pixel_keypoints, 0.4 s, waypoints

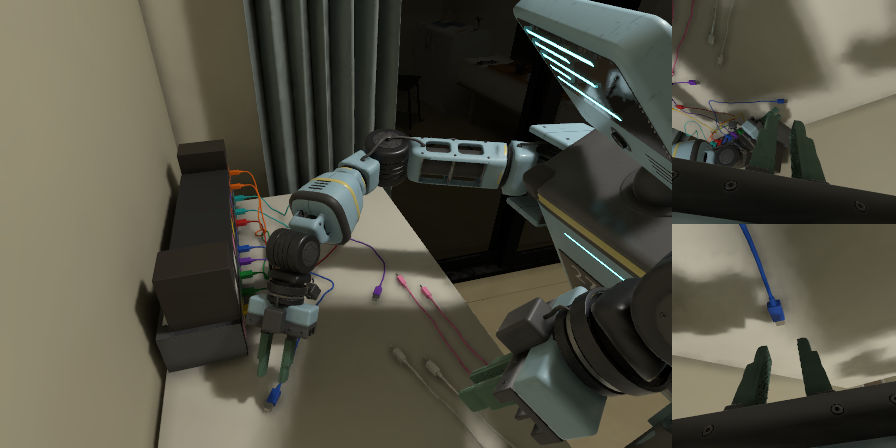R -106 250 676, -17 99 0, 95 16 -27, 29. L 136 155 375, -37 54 76, -63 45 -63, 14. Base. Camera 1433, -2 -83 -56

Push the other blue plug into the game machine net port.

R448650544426743543451754545 L750687499635763500650724500 B500500500
